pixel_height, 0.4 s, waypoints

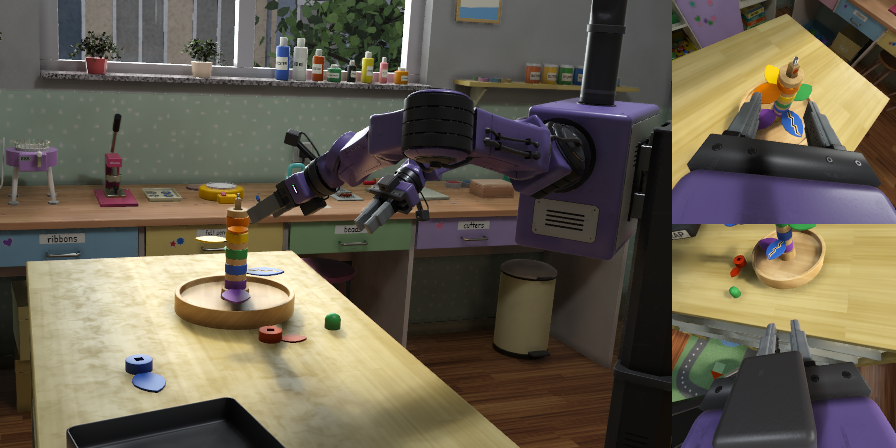R 87 401 1724, -62 57 -53, -65 0 76, 20. L -109 337 1505, -72 57 40, 48 0 88, 60. Camera 543, 1 23 97, 100 -6 0

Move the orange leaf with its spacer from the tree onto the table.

R365223141500500500500 L238213190500501500500
